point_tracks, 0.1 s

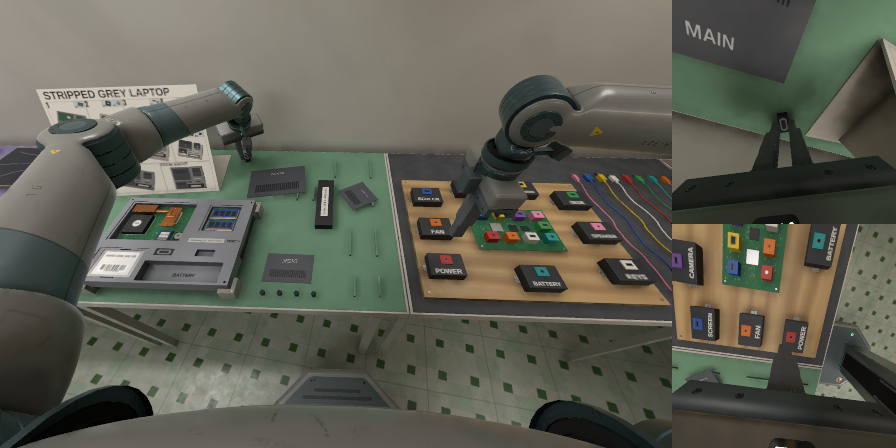R 261 13 524, 0 62 79, -4 78 -62, 0. L -325 -251 875, -24 28 93, -84 43 -35, 16. Base. Camera 554, 0 -62 -78
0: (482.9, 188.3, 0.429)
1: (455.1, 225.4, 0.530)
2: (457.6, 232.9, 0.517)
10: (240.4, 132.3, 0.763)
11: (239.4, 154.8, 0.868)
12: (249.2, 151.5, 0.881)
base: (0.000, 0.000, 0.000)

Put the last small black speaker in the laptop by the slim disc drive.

0: (482.8, 188.3, 0.429)
1: (455.1, 225.5, 0.530)
2: (457.6, 232.9, 0.517)
10: (239.2, 126.6, 0.725)
11: (239.2, 150.6, 0.831)
12: (246.9, 147.9, 0.841)
